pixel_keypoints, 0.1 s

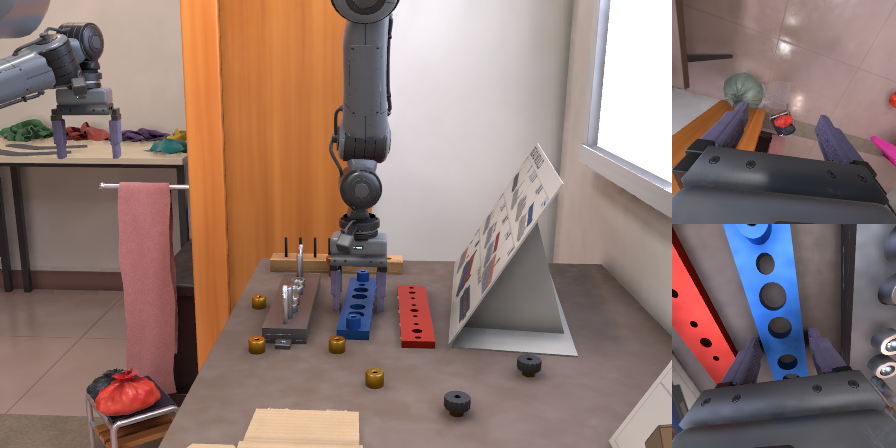R 40 138 1274, 0 97 25, -99 -3 10, 66. L -482 -141 1415, 0 97 25, -100 1 -5, 94. Base. Camera 466, 0 -97 -25

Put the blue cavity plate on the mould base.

R522517500535615502508615499 L249298500 B500500500
